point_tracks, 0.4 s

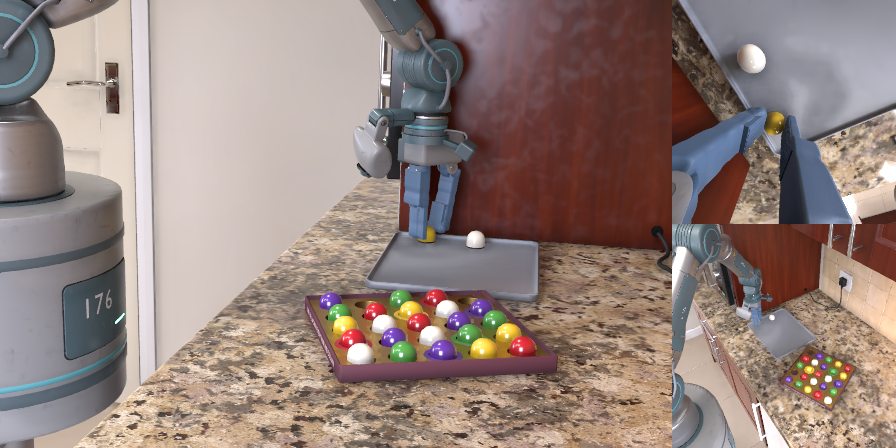R 128 9 1438, -3 97 23, -81 11 -57, 24. Camera 361, 2 -97 -23
0: (423.8, 150.2, 1.411)
1: (430.6, 227.1, 1.451)
2: (408.6, 230.3, 1.426)

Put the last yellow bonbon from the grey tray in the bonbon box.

0: (423.4, 150.0, 1.411)
1: (431.4, 226.7, 1.452)
2: (406.9, 230.3, 1.424)
